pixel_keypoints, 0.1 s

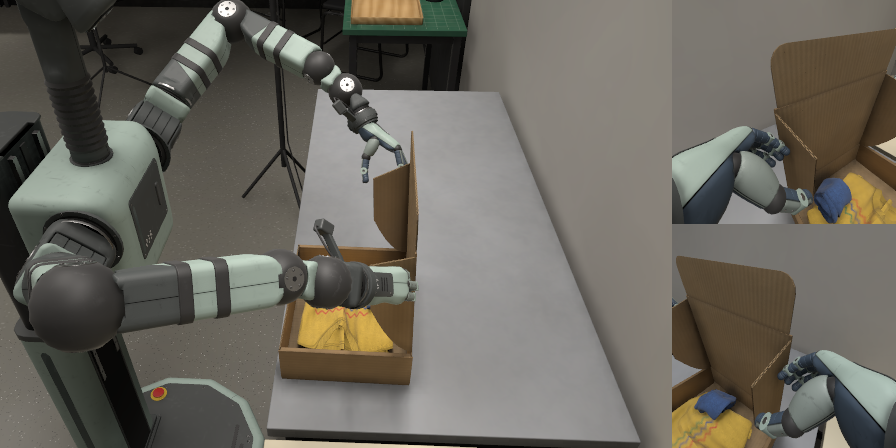R 73 96 917, -5 20 98, 100 -2 6, 48, tips 13 8 104, 17 67 106, 4 71 105, -11 71 103. L 92 -90 1155, -12 99 -1, -99 -12 11, 49, tips 12 -8 104, 17 -68 105, 4 -71 106, -11 -71 102. Base. Camera 1702, 0 -78 -63

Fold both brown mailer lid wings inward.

R557576501522590500566584502t500500500i502502500m500501500r500500500 L552346500526430502562436498t500500500i502499500m500500500r500500500 B500500500
